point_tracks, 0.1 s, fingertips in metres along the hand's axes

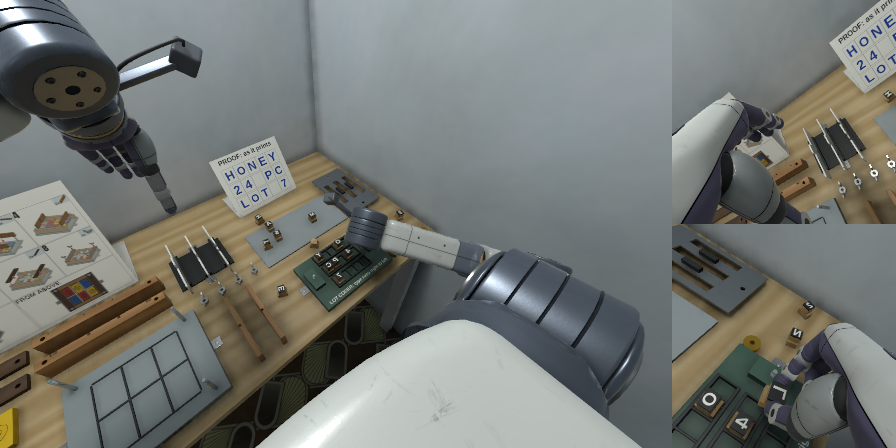R 69 40 712, -22 51 83, 64 -56 52, 7, tips 15 31 124, 15 61 126, 7 45 63, -10 42 56, -22 42 51. L -270 -59 388, 0 68 74, 65 56 -51, 96, tips 15 12 123, 21 -106 124, 4 -106 125, -13 -107 122, -28 -104 102. Camera 1491, 0 -68 -74
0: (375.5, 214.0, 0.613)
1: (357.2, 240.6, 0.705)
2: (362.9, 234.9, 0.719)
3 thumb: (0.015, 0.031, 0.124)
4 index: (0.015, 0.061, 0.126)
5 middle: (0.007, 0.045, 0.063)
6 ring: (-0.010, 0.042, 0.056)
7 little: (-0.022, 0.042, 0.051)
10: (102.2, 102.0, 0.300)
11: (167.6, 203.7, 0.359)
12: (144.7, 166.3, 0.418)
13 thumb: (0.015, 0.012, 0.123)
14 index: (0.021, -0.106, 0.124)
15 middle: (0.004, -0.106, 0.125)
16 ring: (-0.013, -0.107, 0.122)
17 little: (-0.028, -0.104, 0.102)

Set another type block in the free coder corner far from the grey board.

0: (379.5, 225.1, 0.602)
1: (362.4, 248.7, 0.700)
2: (367.6, 244.9, 0.708)
3 thumb: (0.016, 0.046, 0.119)
4 index: (0.017, 0.047, 0.121)
6 ring: (-0.011, 0.042, 0.056)
7 little: (-0.021, 0.042, 0.051)
10: (102.2, 102.2, 0.300)
11: (167.5, 203.8, 0.359)
12: (144.6, 166.4, 0.418)
